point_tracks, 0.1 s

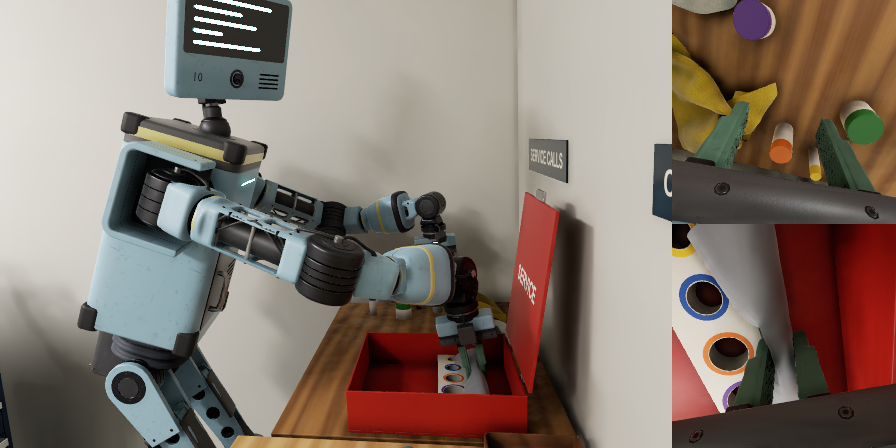R 284 299 1060, 25 96 12, 95 -22 -22, 18. L 291 151 1477, 14 98 14, -97 11 21, 60. Base. Camera 1285, -6 -99 -16
0: (462.2, 315.0, 1.045)
1: (465.8, 372.2, 1.064)
2: (484.6, 369.2, 1.056)
10: (433.5, 235.2, 1.459)
11: (424.0, 277.9, 1.485)
12: (452.7, 275.5, 1.468)
base: (0.000, 0.000, 0.000)

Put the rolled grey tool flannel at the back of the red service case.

0: (465.8, 318.9, 1.045)
1: (472.5, 375.7, 1.062)
2: (489.3, 372.6, 1.055)
10: (433.5, 235.1, 1.459)
11: (424.0, 277.8, 1.485)
12: (452.7, 275.4, 1.468)
